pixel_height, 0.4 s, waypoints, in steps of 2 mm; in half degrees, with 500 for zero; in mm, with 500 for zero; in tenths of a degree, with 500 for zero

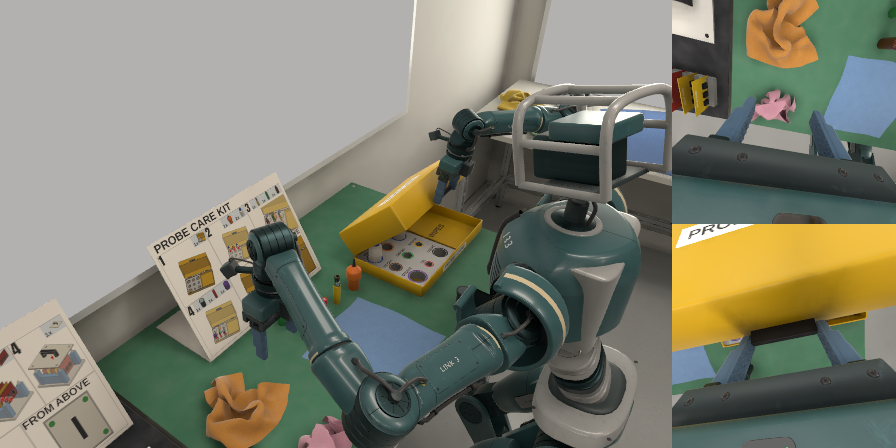R 297 740 1259, -14 98 11, 58 -1 81, 80. L -103 706 684, -1 100 0, 59 1 81, 69. Base. Camera 1753, 0 56 83, 100 0 0

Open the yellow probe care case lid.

R431175523502501500497 L276337524500500500500
